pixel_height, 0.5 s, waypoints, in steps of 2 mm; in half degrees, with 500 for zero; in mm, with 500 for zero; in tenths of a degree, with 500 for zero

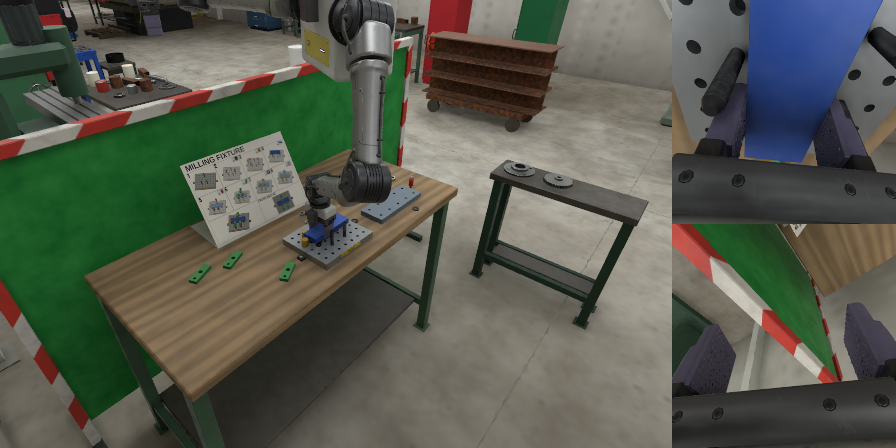R -509 187 1238, 0 100 0, 38 0 -93, 94. L -56 797 1124, 0 100 0, 74 0 -67, 56. Base. Camera 1739, 0 57 82, 100 1 0

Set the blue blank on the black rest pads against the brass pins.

R153027776 L319230468500500500515
